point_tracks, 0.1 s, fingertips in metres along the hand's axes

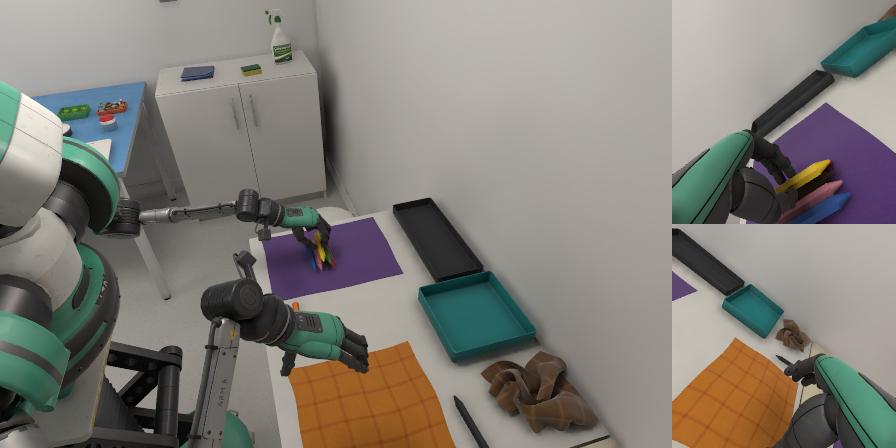R -22 219 686, 5 78 63, 97 -19 15, 96, tips 15 -12 123, 21 106 124, 4 106 125, -13 107 122, -28 104 102. L -47 53 1143, 35 68 65, -91 42 4, 10, tips 15 -35 124, 24 -60 126, 6 -61 125, -10 -42 59, -22 -41 53. Base. Camera 802, -5 -78 -63
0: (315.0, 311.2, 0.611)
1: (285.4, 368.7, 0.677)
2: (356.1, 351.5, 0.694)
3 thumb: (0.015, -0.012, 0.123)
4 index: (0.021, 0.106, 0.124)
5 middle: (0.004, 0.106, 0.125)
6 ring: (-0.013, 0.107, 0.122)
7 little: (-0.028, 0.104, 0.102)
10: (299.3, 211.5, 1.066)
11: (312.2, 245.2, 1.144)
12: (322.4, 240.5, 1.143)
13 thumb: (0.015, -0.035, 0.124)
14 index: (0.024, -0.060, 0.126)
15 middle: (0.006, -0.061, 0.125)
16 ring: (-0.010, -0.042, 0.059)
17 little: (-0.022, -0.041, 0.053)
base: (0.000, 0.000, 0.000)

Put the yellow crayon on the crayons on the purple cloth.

0: (315.0, 311.3, 0.610)
1: (285.4, 368.8, 0.677)
2: (356.1, 351.5, 0.694)
10: (299.6, 213.7, 1.071)
11: (314.1, 246.3, 1.149)
12: (320.9, 243.1, 1.149)
13 thumb: (0.016, -0.042, 0.122)
14 index: (0.023, -0.056, 0.125)
15 middle: (0.006, -0.058, 0.124)
16 ring: (-0.010, -0.042, 0.058)
17 little: (-0.021, -0.041, 0.053)
